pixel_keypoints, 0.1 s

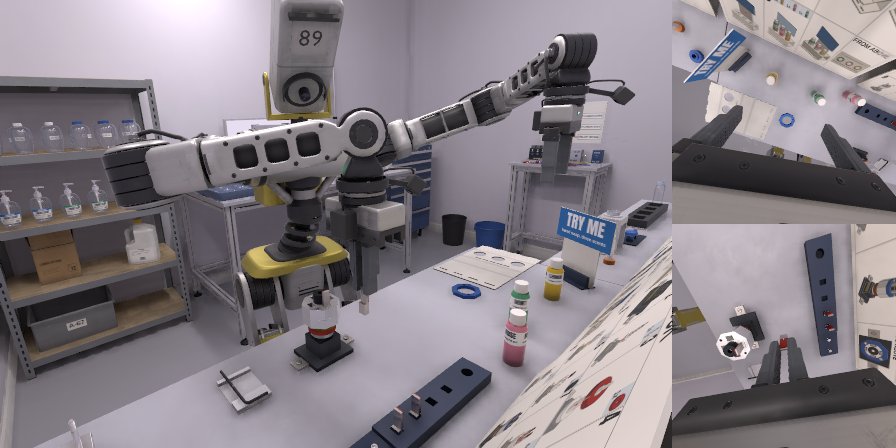R 41 85 513, 5 96 27, 62 19 -77, 11. L 419 -100 686, 4 96 28, -66 24 -71, 110. Base. Camera 394, -4 -96 -28

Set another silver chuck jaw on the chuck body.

R496438546496553536504559554 L725322500708428500723414500 B500500500
